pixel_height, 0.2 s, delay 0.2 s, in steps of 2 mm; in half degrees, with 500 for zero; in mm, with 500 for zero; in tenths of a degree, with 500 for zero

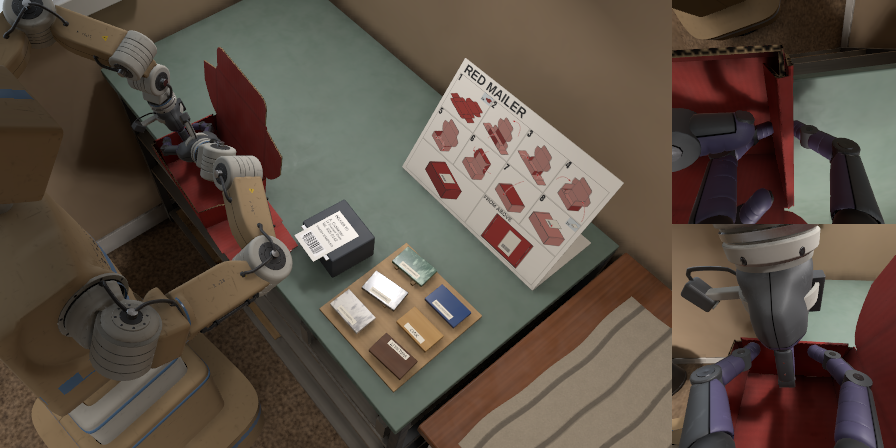R -359 1130 961, -50 47 72, 82 0 57, 56, tips 0 -36 146, 0 36 147. L -364 1190 989, 13 99 8, -55 1 83, 15, tips 0 13 143, 0 -18 144. Base. Camera 1985, 0 84 53, 100 0 0

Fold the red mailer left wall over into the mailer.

R181133428500500500501t500500500i500500500 L186140398500500500485t500474486i500538479 B500500500
